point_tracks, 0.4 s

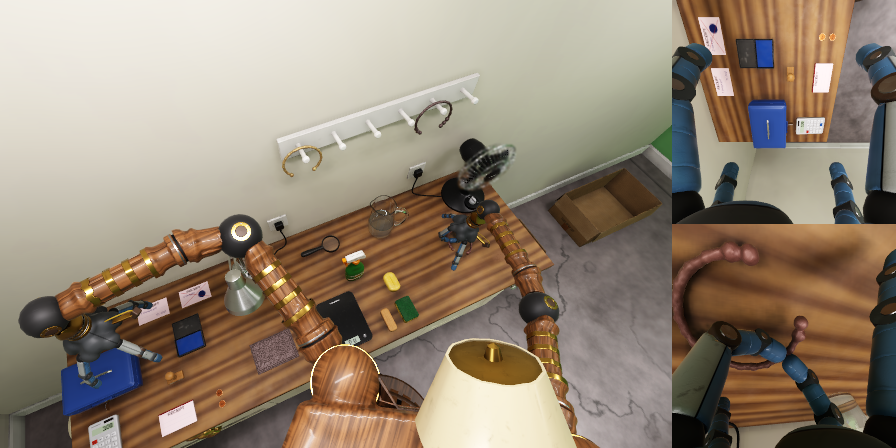R 509 77 1574, -28 46 84, -96 -13 -24, 2, tips 0 -10 162, 132 0 169, 0 11 162, -128 0 171. L -584 324 948, 1 48 88, 93 31 -19, 195, tips 0 110 179, 110 0 179, 0 -110 179, -110 0 179. Camera 2357, -1 -48 -88
0: (462.5, 228.1, 1.473)
1: (449.2, 240.3, 1.577)
2: (444.9, 239.7, 1.572)
3: (0.000, -0.010, 0.162)
4: (0.132, 0.000, 0.169)
5: (0.000, 0.011, 0.162)
6: (-0.128, 0.000, 0.171)
10: (94.5, 332.3, 0.842)
11: (154.6, 356.5, 0.928)
12: (90.2, 326.9, 0.967)
13: (0.000, 0.110, 0.179)
14: (0.110, 0.000, 0.179)
15: (0.000, -0.110, 0.179)
16: (-0.110, 0.000, 0.179)

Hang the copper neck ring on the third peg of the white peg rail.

0: (474.6, 230.7, 1.447)
1: (452.6, 239.9, 1.542)
2: (449.6, 238.4, 1.533)
3: (0.000, -0.004, 0.158)
4: (0.133, 0.000, 0.168)
5: (0.000, 0.003, 0.156)
6: (-0.122, 0.000, 0.174)
10: (94.4, 332.6, 0.842)
11: (154.5, 356.7, 0.928)
12: (90.0, 327.1, 0.967)
